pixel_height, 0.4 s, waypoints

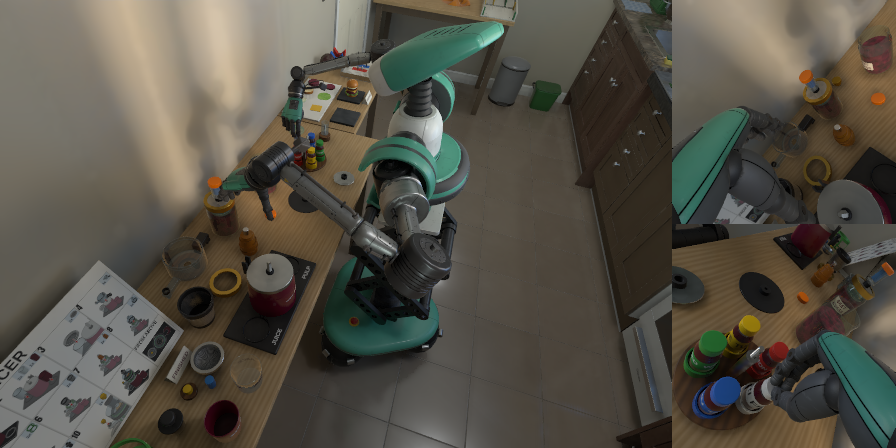R -107 888 1265, 0 100 -1, -14 -1 -99, 0, tips 15 39 124, 23 54 125, 6 53 123, -10 40 64, -21 40 58. L -164 641 622, 0 100 0, 79 0 -62, 96, tips 15 12 123, 21 -106 124, 4 -106 125, -13 -107 122, -28 -104 102. Base. Camera 996, 4 75 66, 100 -6 0

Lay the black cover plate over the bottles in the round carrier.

R297131137501500500529t499482501i501518501m500520502r500500501l501500500 L251203355500500500500t500500500m500500500 B500500500
